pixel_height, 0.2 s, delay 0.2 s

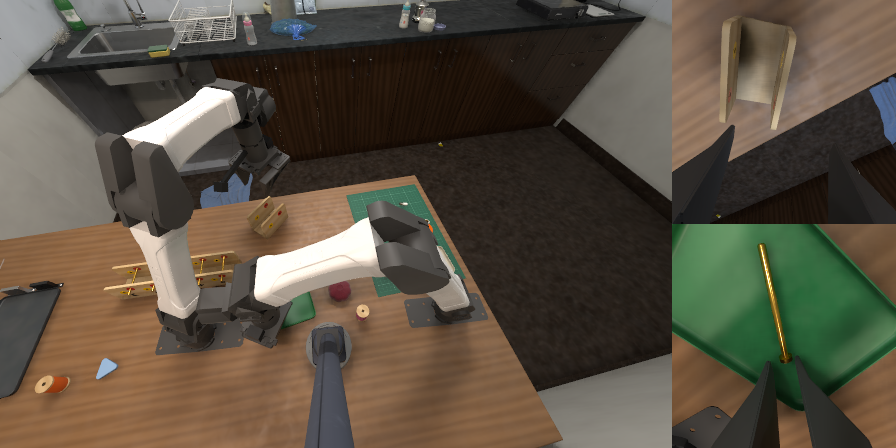R -137 614 175, -8 100 -1, 94 7 -33, 19. L -222 500 470, 0 99 12, -84 -6 53, 75. Camera 634, 0 82 57, 100 0 0

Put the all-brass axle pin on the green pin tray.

R276303058499498497518 L255187134
